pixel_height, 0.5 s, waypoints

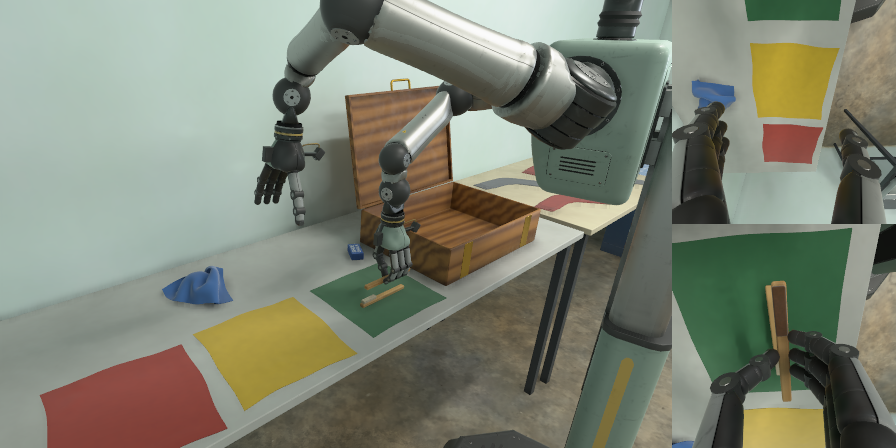R 151 603 1040, 1 100 0, 64 -1 -77, 9, tips 0 -14 145, 23 13 146, 0 13 147, -23 13 147. L -111 365 909, -10 99 -9, 56 -2 -83, 126, tips 0 76 145, 23 -74 147, 0 -74 147, -23 -74 147. Base. Camera 684, 1 41 91, 100 -2 0

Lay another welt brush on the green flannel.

R386287040500499501491t500510496i500494498m500494498r500495498 L281206320 B500500500
